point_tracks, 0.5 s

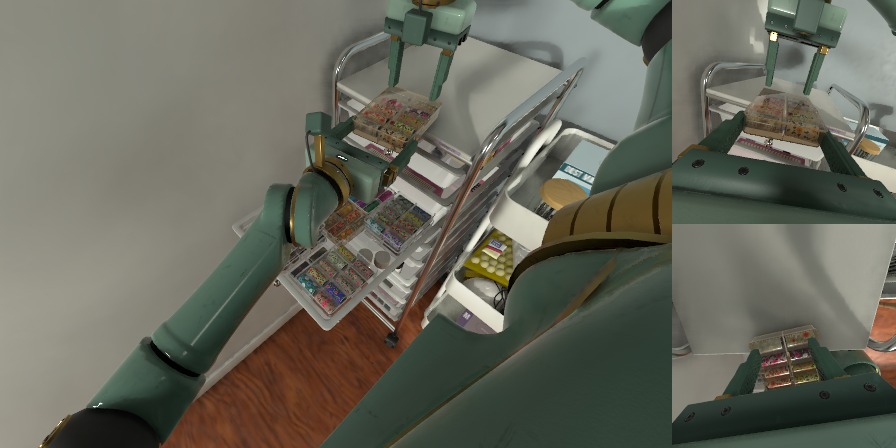R 130 -230 508, 1 61 80, 81 46 -36, 65. L 70 -140 490, 59 -62 52, 81 47 -36, 98. Camera 1230, 0 -60 -80
0: (430.9, -2.7, 0.413)
1: (390.9, 76.3, 0.524)
2: (437.4, 91.6, 0.493)
10: (334.8, 175.9, 0.427)
11: (412.5, 149.3, 0.469)
12: (348.2, 122.2, 0.511)

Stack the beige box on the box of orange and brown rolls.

0: (428.9, 2.9, 0.418)
1: (378.3, 76.1, 0.537)
2: (448.7, 99.7, 0.490)
10: (334.9, 175.8, 0.427)
11: (409.6, 148.2, 0.471)
12: (350.7, 123.4, 0.509)
